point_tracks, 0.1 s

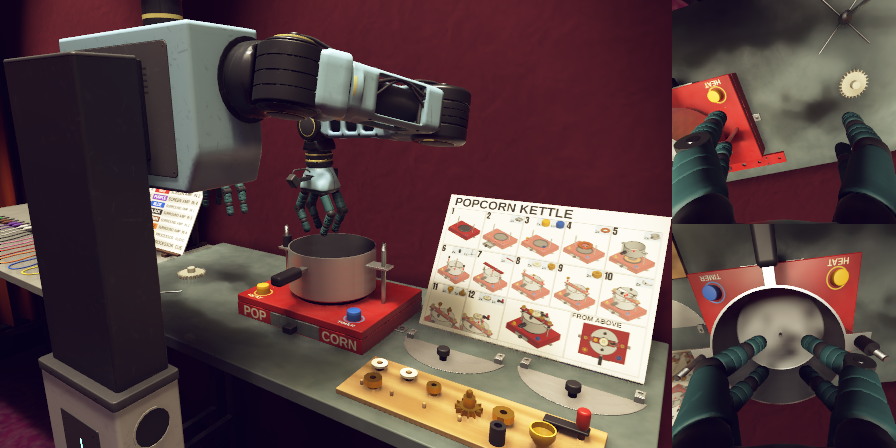R -33 5 1086, 2 97 26, -75 -16 64, 34, tips 18 -25 131, 19 25 131, -19 24 131, -19 -25 131. L -275 -47 1207, 1 97 25, -64 -18 75, 112, tips 18 66 131, 19 -66 131, -19 -66 131, -19 66 131. Base. Camera 1301, -1 -97 -25
0: (318.6, 171.3, 1.055)
1: (329.2, 227.1, 1.069)
2: (311.4, 223.2, 1.103)
3: (0.018, -0.025, 0.131)
4: (0.019, 0.025, 0.131)
5: (-0.019, 0.024, 0.131)
6: (-0.019, -0.025, 0.131)
10: (220.0, 155.2, 1.178)
11: (211.3, 200.1, 1.257)
12: (236.5, 208.3, 1.158)
13: (0.018, 0.066, 0.131)
14: (0.019, -0.066, 0.131)
15: (-0.019, -0.066, 0.131)
16: (-0.019, 0.066, 0.131)
base: (0.000, 0.000, 0.000)

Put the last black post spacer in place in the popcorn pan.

0: (338.0, 179.9, 0.996)
1: (344.1, 239.9, 1.002)
2: (334.5, 233.6, 1.050)
3: (0.018, -0.026, 0.131)
5: (-0.019, 0.025, 0.131)
6: (-0.019, -0.024, 0.130)
10: (220.1, 155.2, 1.178)
11: (211.3, 200.1, 1.257)
12: (236.5, 208.5, 1.158)
13: (0.018, 0.066, 0.132)
14: (0.019, -0.066, 0.132)
